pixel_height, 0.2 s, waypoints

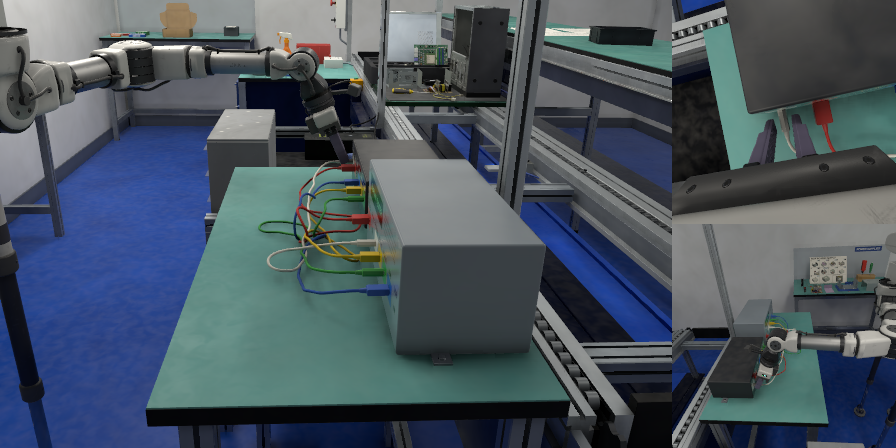R 22 367 1336, 40 91 2, 5 0 -100, 23. Base. Camera 428, 1 37 93, 100 -2 0

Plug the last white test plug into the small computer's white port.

R335145086500500500540 B500500500
